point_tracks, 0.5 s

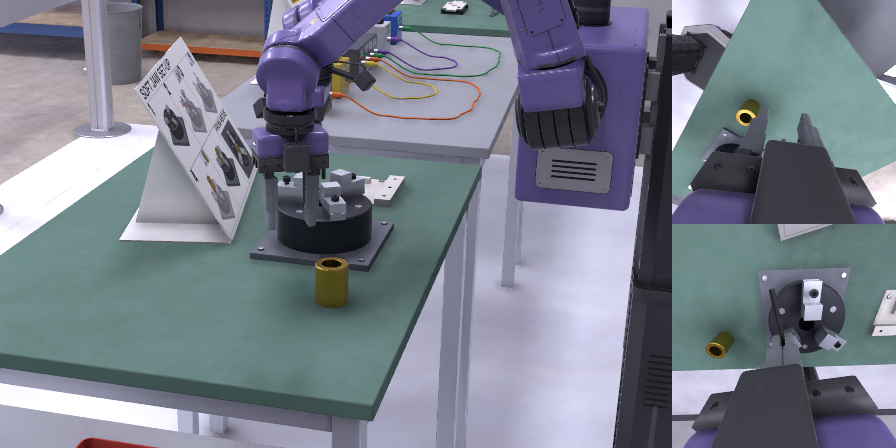R -39 -108 1778, -1 93 36, 10 -36 93, 5. L -62 -10 1507, -1 93 36, -96 8 -25, 44. Base. Camera 708, 1 -93 -36
0: (310.5, 82.5, 1.734)
1: (309.5, 158.0, 1.766)
2: (311.5, 153.3, 1.789)
10: (289.1, 130.8, 1.464)
11: (266.4, 217.7, 1.499)
12: (312.1, 213.8, 1.515)
base: (0.000, 0.000, 0.000)

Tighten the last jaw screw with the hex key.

0: (274.4, 80.2, 1.802)
1: (272.2, 152.4, 1.837)
2: (277.2, 149.1, 1.854)
10: (288.7, 130.8, 1.464)
11: (266.0, 217.7, 1.500)
12: (311.7, 213.8, 1.516)
